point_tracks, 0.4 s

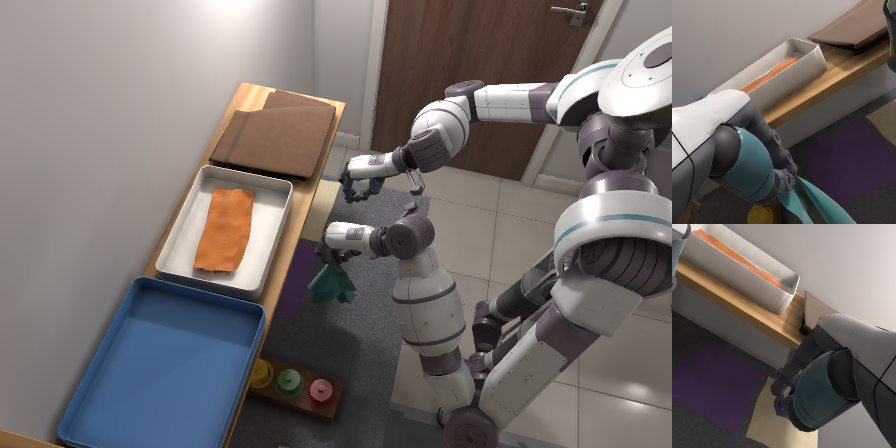R 47 -73 1522, -26 55 80, -94 -34 -7, 0, tips 20 49 151, 31 64 154, 6 63 154. L -2 77 1411, -24 49 84, 94 34 8, 0, tips 20 -47 153, 29 -58 153, 6 -61 153. Base. Camera 1522, 4 -58 -82
0: (367.0, 166.3, 1.426)
1: (356.7, 196.3, 1.523)
2: (349.5, 193.7, 1.521)
3: (0.020, 0.049, 0.151)
4: (0.031, 0.064, 0.154)
5: (0.006, 0.063, 0.154)
10: (347.0, 231.4, 1.311)
11: (338.0, 256.3, 1.412)
12: (330.3, 253.5, 1.411)
13: (0.020, -0.047, 0.153)
14: (0.029, -0.058, 0.153)
15: (0.006, -0.061, 0.153)
base: (0.000, 0.000, 0.000)

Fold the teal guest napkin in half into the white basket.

3: (0.023, 0.068, 0.144)
4: (0.030, 0.052, 0.149)
5: (0.007, 0.057, 0.151)
13: (0.025, -0.076, 0.141)
14: (0.029, -0.041, 0.145)
15: (0.007, -0.054, 0.149)
